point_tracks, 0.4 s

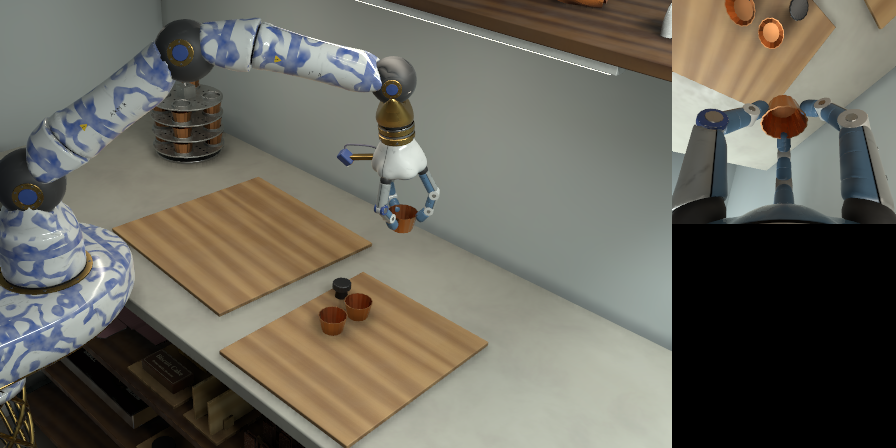R 116 -17 1405, 11 83 55, 63 -48 60, 42, tips 0 -28 146, 25 15 146, -26 15 146. Base. Camera 917, 4 -86 -50
0: (397.3, 152.6, 1.339)
1: (391.2, 221.8, 1.386)
2: (412.0, 204.7, 1.424)
3: (0.000, -0.028, 0.146)
4: (0.025, 0.015, 0.146)
5: (-0.026, 0.015, 0.146)
base: (0.000, 0.000, 0.000)

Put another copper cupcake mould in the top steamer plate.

0: (396.7, 152.0, 1.339)
1: (393.2, 219.1, 1.391)
2: (409.1, 206.0, 1.420)
3: (0.000, -0.020, 0.143)
4: (0.014, 0.008, 0.141)
5: (-0.014, 0.008, 0.142)
base: (0.001, 0.063, 0.000)
